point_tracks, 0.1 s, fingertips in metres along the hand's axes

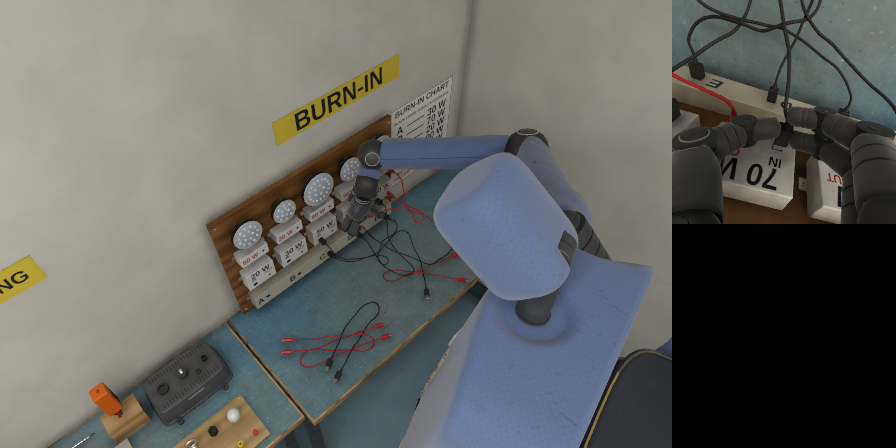R 73 2 1717, -8 48 88, -59 69 -43, 7, tips 0 -15 159, 15 12 159, -15 17 162. Base. Camera 1424, -8 -68 -73
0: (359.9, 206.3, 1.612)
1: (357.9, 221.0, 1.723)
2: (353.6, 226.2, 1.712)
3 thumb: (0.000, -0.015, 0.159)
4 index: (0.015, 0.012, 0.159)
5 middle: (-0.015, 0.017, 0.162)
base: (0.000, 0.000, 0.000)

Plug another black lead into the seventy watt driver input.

0: (359.0, 205.7, 1.614)
1: (356.5, 221.0, 1.724)
2: (353.3, 224.9, 1.715)
3 thumb: (0.000, -0.004, 0.152)
4 index: (0.015, 0.006, 0.156)
5 middle: (-0.015, 0.003, 0.155)
base: (0.000, 0.000, 0.001)
